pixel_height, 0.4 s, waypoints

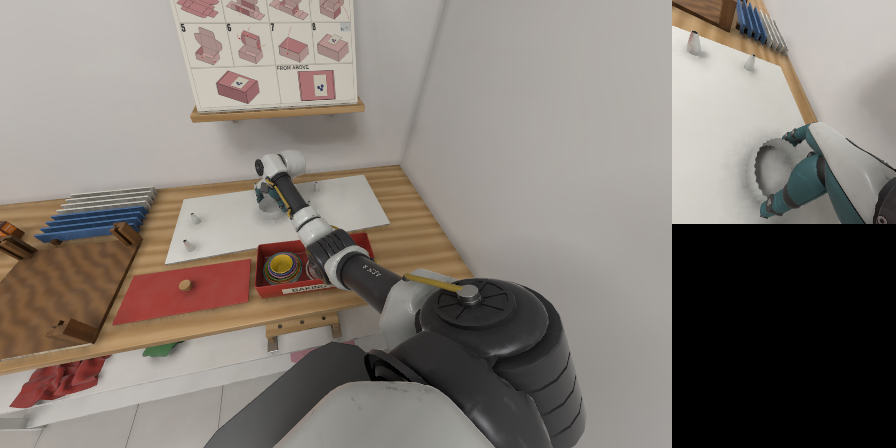R -221 564 593, 0 100 0, -88 0 48, 90, tips 15 -5 125, 24 102 126, 6 99 125, -10 40 65, -21 39 59. Base. Camera 608, 1 75 66, 100 -2 0

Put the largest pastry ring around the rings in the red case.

R270199064500500500483t500517502i499493501m500490500r500500496l501501496 B500500500
